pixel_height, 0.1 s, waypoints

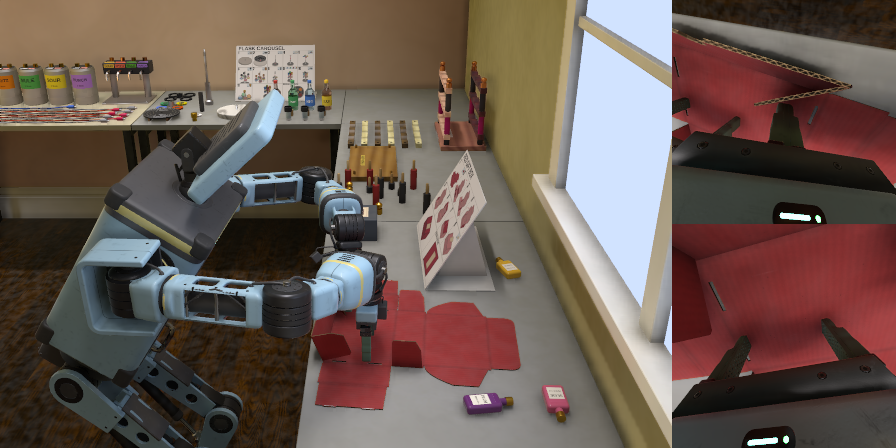R 57 995 1475, 0 100 0, 12 0 99, 99. L 11 979 1619, -2 97 -26, 11 26 96, 0. Base. Camera 1010, -1 42 91, 100 2 0

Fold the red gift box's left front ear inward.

R367347002499500501501 L354302030507500499500 B500500500
